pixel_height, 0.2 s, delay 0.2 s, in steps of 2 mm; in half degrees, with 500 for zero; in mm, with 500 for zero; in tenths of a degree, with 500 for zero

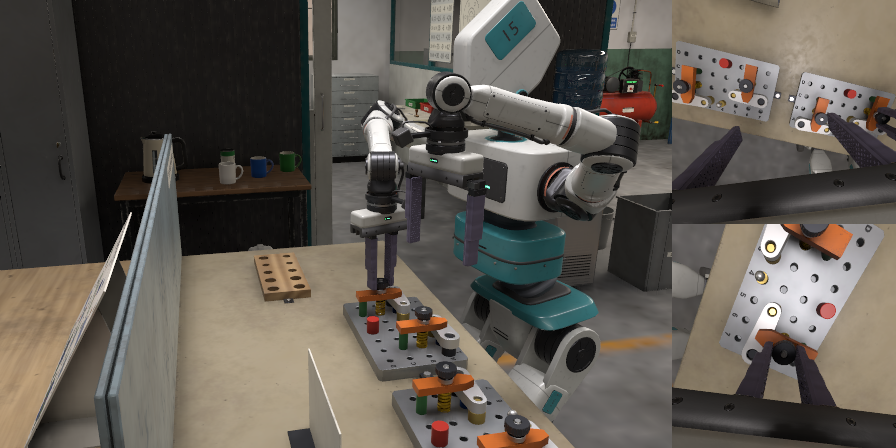R 96 524 1237, 0 100 0, -86 0 -51, 33. L 178 350 981, 0 100 0, -57 0 83, 128. Base. Camera 1476, 0 30 95, 100 0 0

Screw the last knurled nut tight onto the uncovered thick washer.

R379280477500507500511 L439245563 B500500500
